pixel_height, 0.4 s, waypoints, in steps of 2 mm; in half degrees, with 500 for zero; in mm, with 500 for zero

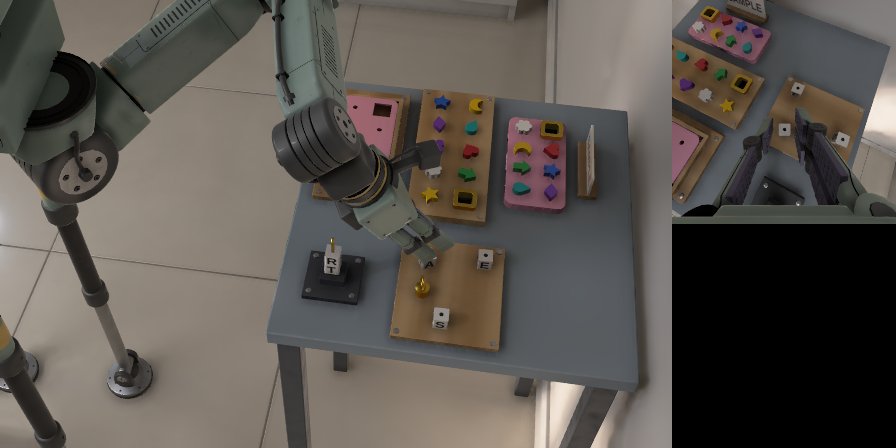R 103 892 683, 52 84 16, 29 0 -96, 28. Camera 1781, -1 79 62, 100 1 0

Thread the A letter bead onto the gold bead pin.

R424249429500499500500
